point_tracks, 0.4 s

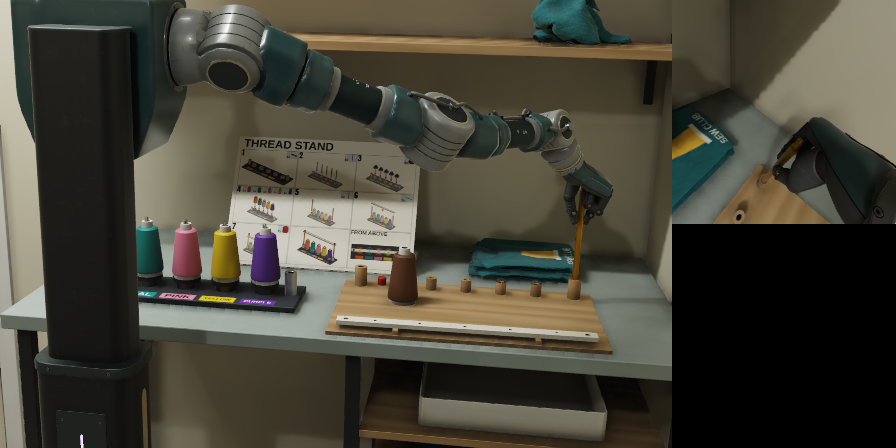R 482 -11 1737, -4 86 51, 99 -2 10, 2, tips 15 34 124, 16 56 126, 7 45 63, -10 42 56, -22 41 51. Base. Camera 602, 2 -97 -26
0: (592.4, 162.5, 1.675)
1: (575.5, 217.3, 1.736)
2: (586.2, 217.1, 1.738)
3: (0.015, 0.034, 0.124)
4: (0.016, 0.056, 0.126)
5: (0.007, 0.045, 0.063)
6: (-0.010, 0.042, 0.056)
7: (-0.022, 0.041, 0.051)
base: (0.000, 0.000, 0.000)

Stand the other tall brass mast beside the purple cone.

0: (593.3, 141.4, 1.665)
1: (575.9, 197.3, 1.724)
2: (585.5, 197.1, 1.728)
3: (0.017, 0.044, 0.121)
4: (0.017, 0.046, 0.122)
5: (0.007, 0.045, 0.062)
6: (-0.010, 0.044, 0.055)
7: (-0.021, 0.041, 0.051)
